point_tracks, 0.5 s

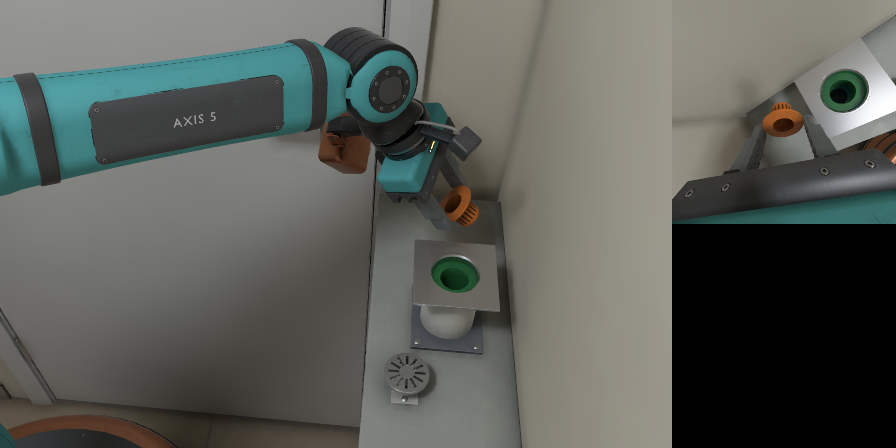R 140 -30 849, 49 54 68, -36 84 -41, 53. Camera 739, 0 -68 -74
0: (407.1, 138.6, 0.768)
1: (455.7, 175.6, 0.864)
2: (438.9, 223.5, 0.834)

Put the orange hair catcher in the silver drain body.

0: (422.1, 145.5, 0.722)
1: (465.8, 183.0, 0.822)
2: (431.9, 225.5, 0.810)
